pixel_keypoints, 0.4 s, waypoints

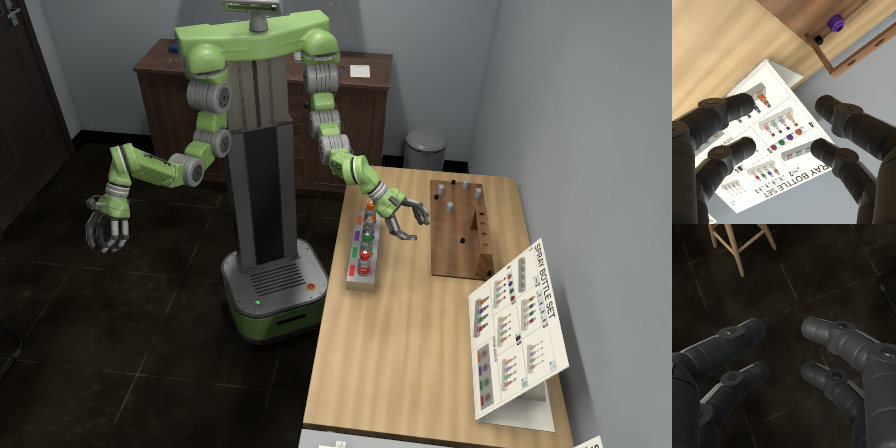R -651 61 1538, -29 95 14, -88 -33 35, 25, tips 18 -20 147, 18 20 147, -18 21 147, -18 -21 146. L 238 14 1622, 72 66 23, 63 -75 20, 42, tips 18 29 147, 18 -29 147, -18 -29 147, -18 29 147. Base. Camera 1254, 2 -76 -65

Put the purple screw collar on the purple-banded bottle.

R279470500275536499262526501t500500500i500500500m500500500r500500500 L562459513590495522586512494t500499500i500500500m500500500r500501500 B500500500
